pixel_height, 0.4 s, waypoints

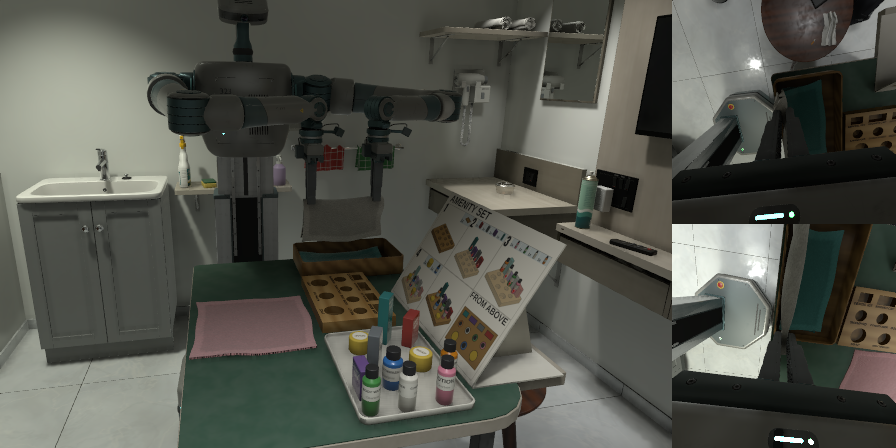R -67 333 1384, 0 100 0, 24 0 -97, 9. L 126 331 1431, 0 100 1, 23 1 -97, 9. Base. Camera 525, 1 28 96, 100 -2 0

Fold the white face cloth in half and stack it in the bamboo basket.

R310209159500500500497 L375206162500500500497 B500500500
